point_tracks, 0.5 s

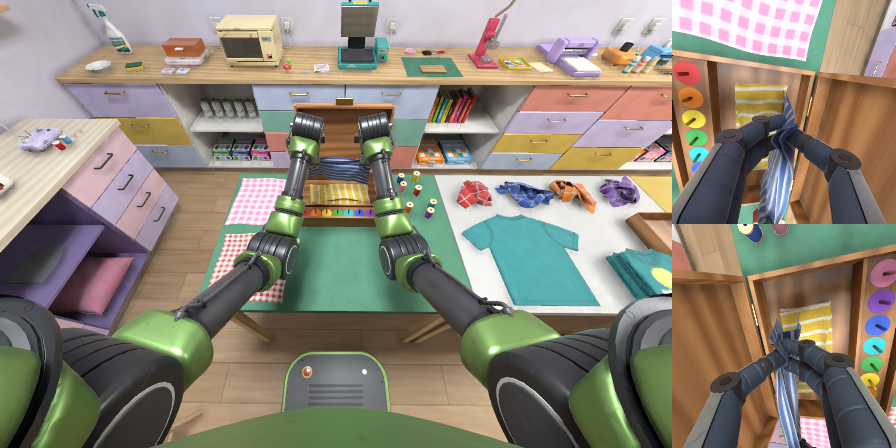R 105 -228 852, 0 40 92, -7 91 -40, 0, tips 0 -6 144, 12 5 146, -12 5 146. L -79 -229 852, -1 40 92, -4 -92 40, 0, tips 0 7 143, 12 -6 147, -12 -5 147. Base. Head 0 55. Camera 1532, 0 -57 -82
0: (367.7, 137.1, 0.742)
1: (363.5, 159.1, 0.856)
2: (363.4, 163.4, 0.848)
3: (0.000, -0.006, 0.144)
4: (0.012, 0.005, 0.146)
5: (-0.012, 0.005, 0.146)
10: (310.8, 136.9, 0.742)
11: (313.6, 158.8, 0.856)
12: (313.6, 163.2, 0.848)
13: (0.000, 0.007, 0.143)
14: (0.012, -0.006, 0.147)
15: (-0.012, -0.005, 0.147)
base: (0.000, 0.000, 0.000)
head: (-0.002, 0.962)

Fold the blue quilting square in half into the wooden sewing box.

0: (365.8, 139.6, 0.790)
1: (362.0, 159.7, 0.905)
2: (361.9, 163.8, 0.897)
3: (0.000, 0.024, 0.123)
4: (0.012, -0.020, 0.131)
5: (-0.012, -0.021, 0.131)
10: (312.4, 139.4, 0.791)
11: (314.9, 159.6, 0.905)
12: (314.9, 163.8, 0.897)
13: (0.000, -0.021, 0.125)
14: (0.012, 0.020, 0.131)
15: (-0.012, 0.022, 0.131)
head: (-0.002, 0.960)
